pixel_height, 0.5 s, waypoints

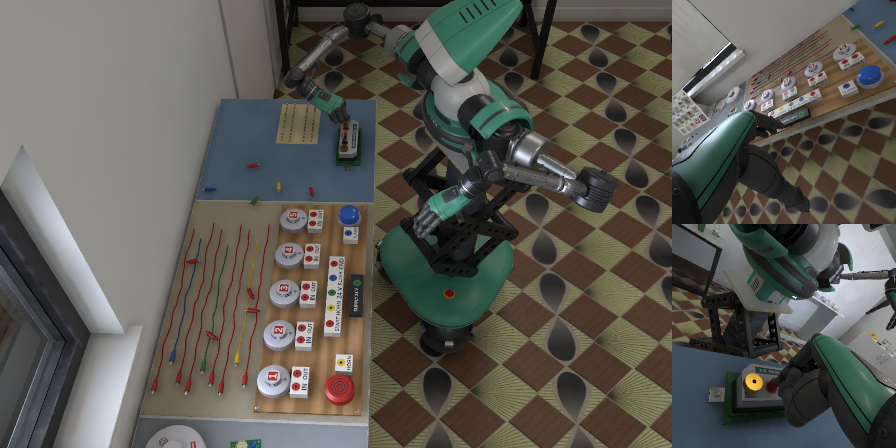R -28 1480 1689, 34 94 -8, 82 -33 -47, 0, tips 21 44 80, 18 45 124, 6 44 74, -10 40 66, -22 39 60. L 220 1318 1099, 0 100 0, 98 0 20, 96, tips 15 12 123, 21 -106 124, 4 -106 125, -13 -107 122, -28 -104 102. Base. Camera 1563, -3 77 64, 100 4 0

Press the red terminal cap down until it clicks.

R343124069t500501499i500503501m500500500r500500500l501500500 L438222245 B500500500
